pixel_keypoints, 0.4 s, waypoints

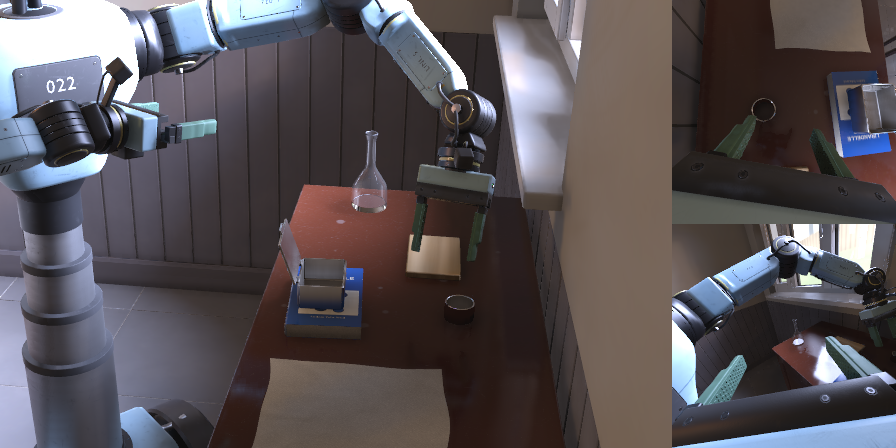R -231 -155 1360, 60 -18 78, 79 27 -55, 110. L 165 38 1413, -18 98 -2, -94 -17 29, 76. Camera 1583, 2 -90 -44

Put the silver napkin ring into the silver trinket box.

R279354500313328500375355500 L638432490595539499656556497
